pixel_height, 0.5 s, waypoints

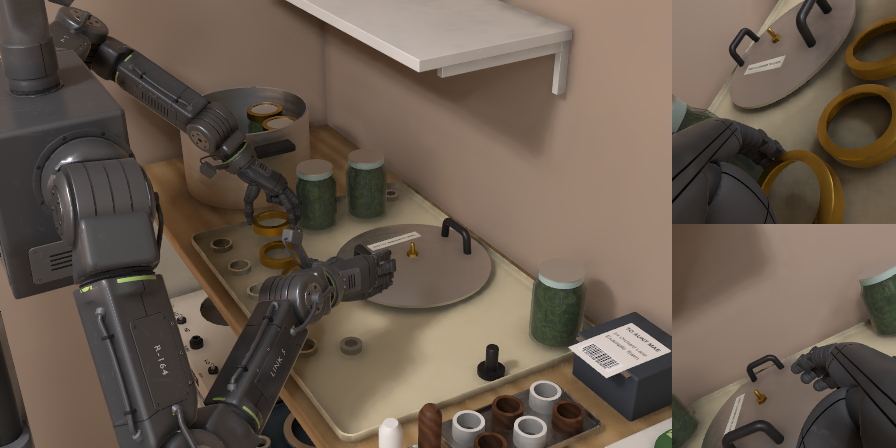R -3 709 1167, -12 34 93, 99 1 12, 81, tips 13 -20 98, 17 98 99, 3 99 100, -11 99 97, -24 96 79. L -145 795 1453, 0 100 0, -99 0 13, 68, tips 12 -2 105, 20 -82 105, 5 -82 105, -9 -34 52, -17 -33 47. Base. Camera 832, -2 49 87, 100 3 0

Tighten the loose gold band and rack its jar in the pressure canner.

R348258124500500500499t500500500i500500500m500500500r500500500l500500500 L263172140500464500485t502461494i498522500m500521498r500500498l500500498 B500500500
